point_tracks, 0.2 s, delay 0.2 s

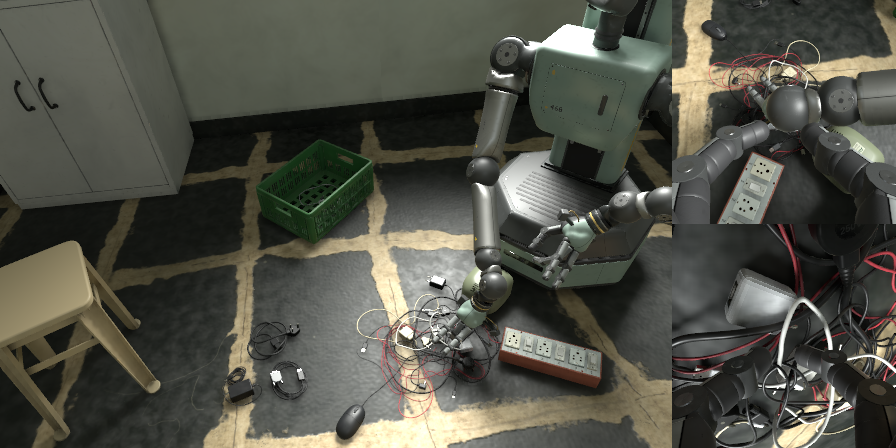R 381 346 1554, -28 73 62, -72 27 -64, 16, tips 0 -18 145, 23 103 129, 0 15 146, -23 100 131. L 522 75 1289, -70 49 52, 5 -69 72, 22, tips 0 21 145, 23 -103 129, 0 -18 146, -23 -103 129. Camera 1405, -9 -72 -69
0: (474.1, 309.6, 1.479)
1: (459.9, 331.2, 1.565)
2: (453.5, 335.9, 1.542)
3: (0.000, -0.018, 0.145)
4: (0.023, 0.103, 0.129)
5: (0.000, 0.015, 0.146)
6: (-0.023, 0.100, 0.131)
10: (580.0, 229.5, 1.227)
11: (533.9, 246.1, 1.304)
12: (537.8, 257.8, 1.274)
13: (0.000, 0.021, 0.145)
14: (0.023, -0.103, 0.129)
15: (0.000, -0.018, 0.146)
16: (-0.023, -0.103, 0.129)

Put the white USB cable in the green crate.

0: (474.0, 310.0, 1.480)
1: (459.1, 332.1, 1.564)
2: (454.1, 335.8, 1.546)
3: (0.000, -0.012, 0.145)
4: (0.023, 0.102, 0.129)
5: (0.000, 0.011, 0.147)
6: (-0.023, 0.103, 0.128)
10: (579.9, 229.5, 1.227)
11: (533.9, 246.2, 1.304)
12: (537.8, 257.8, 1.274)
13: (0.000, 0.021, 0.144)
15: (0.000, -0.019, 0.146)
